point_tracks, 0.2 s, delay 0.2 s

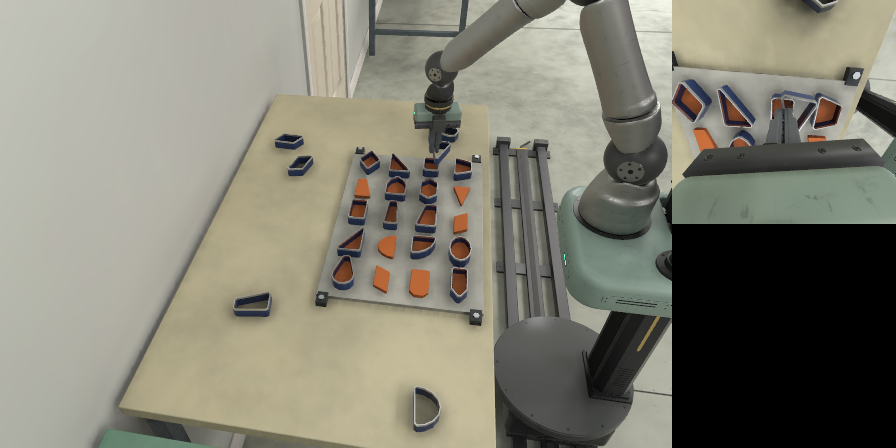R 253 -198 1398, 4 72 70, 100 -2 -4, 1. Base. Camera 915, -5 -72 -69
0: (437.0, 106.0, 1.314)
1: (428.8, 146.4, 1.398)
2: (437.1, 146.2, 1.397)
base: (0.000, 0.000, 0.000)

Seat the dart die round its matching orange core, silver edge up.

0: (456.1, 127.3, 1.253)
1: (446.8, 168.6, 1.336)
2: (455.0, 167.9, 1.337)
